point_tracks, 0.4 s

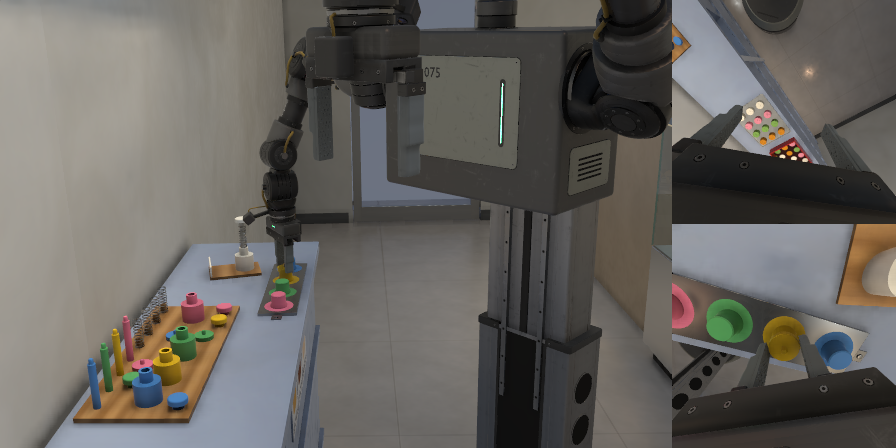R -130 105 1834, 3 96 28, -47 -23 85, 42. L 27 -67 702, 3 96 28, 66 19 -73, 110. Base. Camera 657, -3 -96 -28
0: (281.4, 218.7, 1.800)
1: (288.9, 267.6, 1.808)
2: (278.9, 260.7, 1.860)
10: (359.7, 26.2, 0.669)
11: (411.7, 162.5, 0.655)
12: (319.2, 146.4, 0.749)
base: (0.000, 0.000, 0.000)

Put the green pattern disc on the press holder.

0: (281.4, 217.2, 1.799)
1: (290.1, 267.0, 1.800)
2: (277.8, 258.5, 1.866)
10: (359.4, 26.2, 0.669)
11: (411.4, 162.5, 0.655)
12: (319.0, 146.4, 0.749)
